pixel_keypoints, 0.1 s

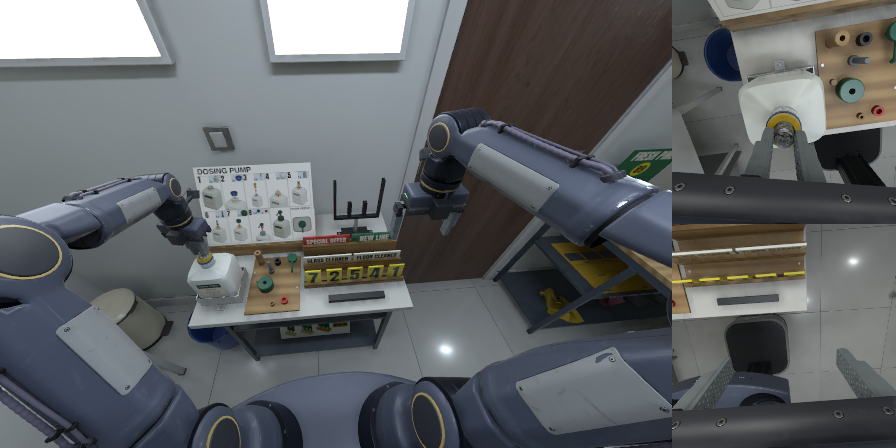R 191 16 509, 0 71 71, 99 -8 8, 110. L -401 79 662, 0 71 71, 99 11 -11, 21. Base. Camera 1552, 0 -70 -71

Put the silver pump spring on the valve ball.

R599445500 L346497507370541507360539505 B500500500
